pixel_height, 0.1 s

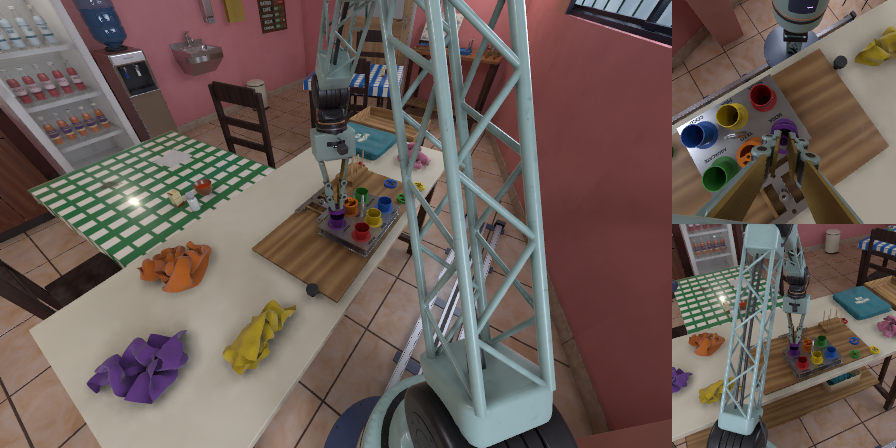R 1 560 676, 5 98 -18, -96 0 -27, 13. Base. Head -22 44. Camera 700, 0 70 71, 100 0 0

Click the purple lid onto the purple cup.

R335202137500500500487 B500500500 E501500
